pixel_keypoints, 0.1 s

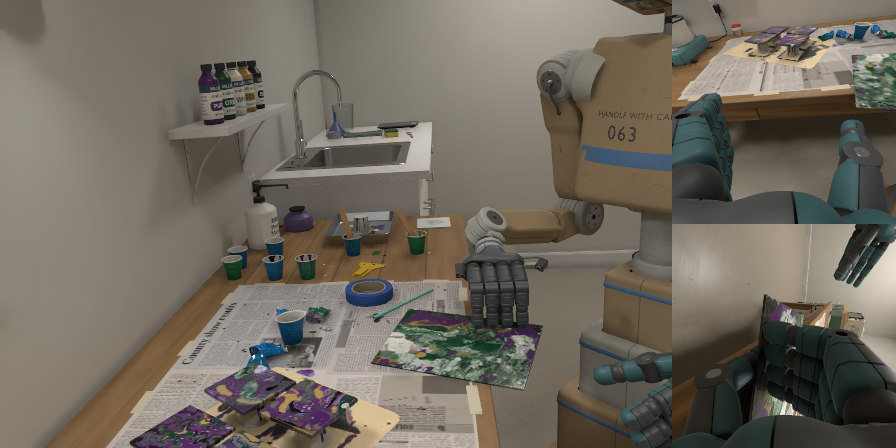R 323 190 1145, -8 68 -73, -15 -73 -67, 0, tips 0 -32 180, 43 -13 163, 14 -13 163, -14 -13 163, -43 -13 163. L 390 240 770, -86 45 23, 16 -20 97, 156, tips 0 97 180, 43 -93 183, 14 -93 183, -14 -93 183, -43 -93 183. Camera 1323, -9 -96 -28

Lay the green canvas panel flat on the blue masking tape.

R654565498661634496662624496t500513497i500495497m500495497r500495497l500495497 L873716500773724500817825500
